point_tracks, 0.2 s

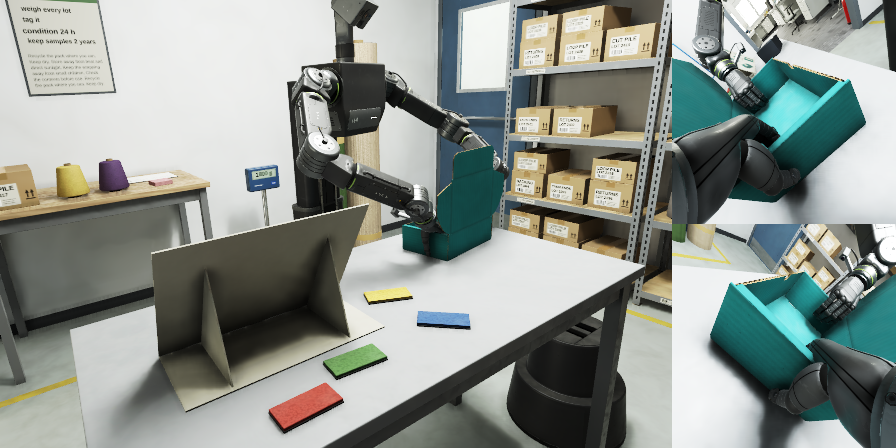R 285 84 1285, 4 96 27, 71 -22 67, 7, tips 14 28 104, 17 47 104, 4 50 104, -11 46 101, -23 48 92. L 457 6 1428, 4 96 28, 76 -21 62, 20, tips 13 -24 104, 17 -56 104, 4 -56 104, -11 -55 101, -24 -56 92. Base. Camera 1281, -5 -96 -29
0: (431.0, 212.2, 1.253)
1: (427.6, 252.2, 1.276)
2: (432.8, 249.8, 1.294)
3: (0.014, 0.028, 0.104)
4: (0.017, 0.047, 0.104)
5: (0.004, 0.050, 0.104)
6: (-0.011, 0.046, 0.101)
7: (-0.023, 0.048, 0.092)
10: (474.3, 189.5, 1.395)
11: (475.9, 223.7, 1.440)
12: (469.1, 226.2, 1.416)
13: (0.013, -0.024, 0.104)
14: (0.017, -0.056, 0.104)
15: (0.004, -0.056, 0.104)
16: (-0.011, -0.055, 0.101)
17: (-0.024, -0.056, 0.092)
base: (0.000, 0.000, 0.000)

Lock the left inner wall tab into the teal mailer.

0: (430.8, 214.5, 1.253)
1: (428.1, 254.2, 1.279)
2: (431.8, 252.4, 1.292)
3: (0.014, 0.038, 0.101)
4: (0.017, 0.045, 0.103)
6: (-0.010, 0.046, 0.101)
10: (473.3, 194.5, 1.398)
11: (475.0, 228.4, 1.444)
12: (468.0, 231.1, 1.419)
13: (0.014, -0.025, 0.103)
14: (0.018, -0.057, 0.105)
15: (0.004, -0.058, 0.104)
16: (-0.011, -0.057, 0.101)
17: (-0.024, -0.058, 0.092)
